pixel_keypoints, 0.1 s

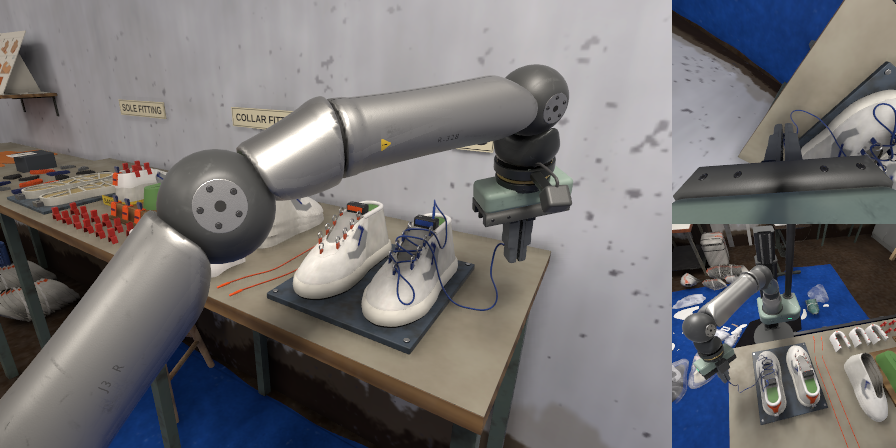R 259 40 583, 17 81 56, -98 20 2, 3. Base. Camera 374, 0 -93 -36

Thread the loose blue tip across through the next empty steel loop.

R666485559658579556647581557 B500500500
